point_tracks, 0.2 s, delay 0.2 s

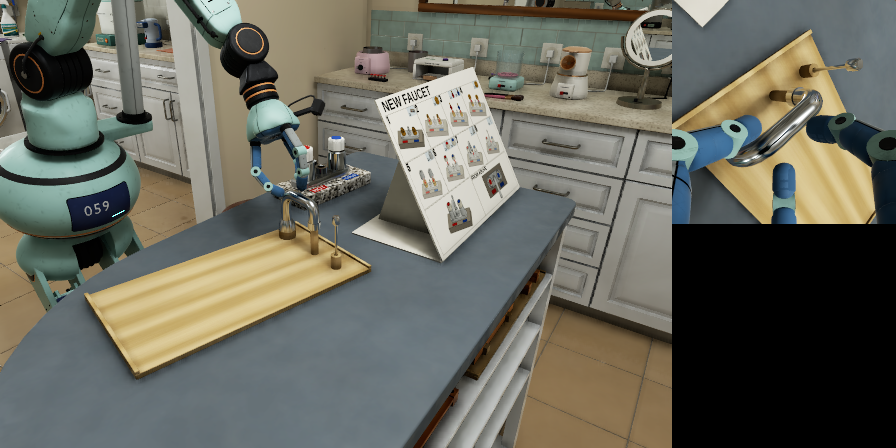R -75 -70 876, 35 94 -2, -40 13 -91, 37, tips 0 -27 147, 23 14 146, -23 13 146. Camera 1292, 0 -89 -45
0: (268.8, 119.5, 0.879)
1: (299.9, 182.1, 0.902)
2: (284.4, 183.9, 0.850)
3: (0.000, -0.027, 0.147)
4: (0.023, 0.014, 0.146)
5: (-0.023, 0.013, 0.146)

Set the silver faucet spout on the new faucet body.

0: (272.3, 128.0, 0.878)
1: (303.4, 190.4, 0.902)
2: (288.1, 192.7, 0.850)
3: (0.000, -0.027, 0.146)
4: (0.022, 0.013, 0.147)
5: (-0.023, 0.013, 0.147)
